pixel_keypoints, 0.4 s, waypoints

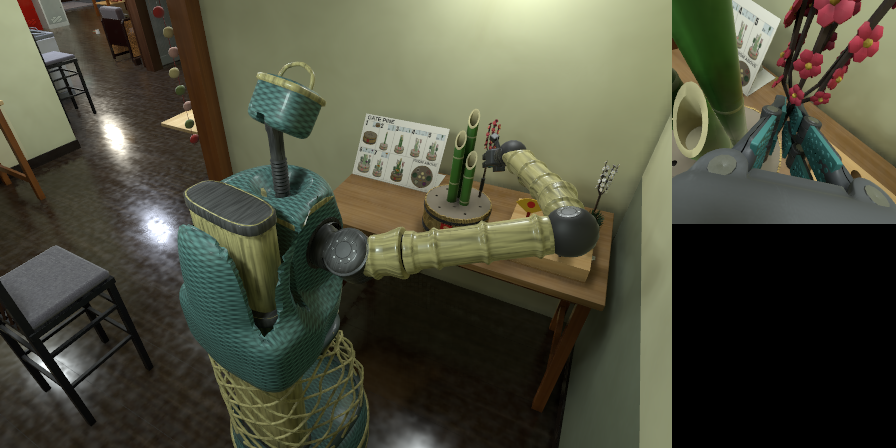R 574 -238 1610, 2 -5 100, 100 -1 -2, 7. Base. Camera 1020, -3 -80 -59

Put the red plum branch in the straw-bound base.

R661403504647409504651408504 B500500500
